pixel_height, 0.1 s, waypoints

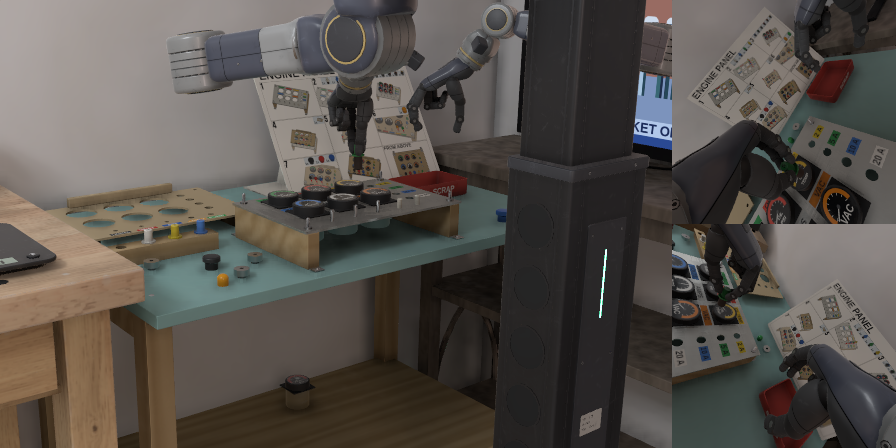R 206 328 1877, 0 100 0, -97 0 26, 62, tips 15 8 124, 24 85 125, 6 85 125, -10 40 66, -21 39 60. L 44 345 1734, 0 100 0, 11 0 -99, 6, tips 15 -35 124, 24 -56 125, 6 -56 125, -10 -43 56, -22 -41 51. Base. Camera 500, 0 27 96, 100 -1 0

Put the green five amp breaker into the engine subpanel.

R436124173501500499501t500499500i500501500m500500500r500501499l500500500 L378149146500499500494t501490497i499505499m500503498r500500500l501501501 B500500500
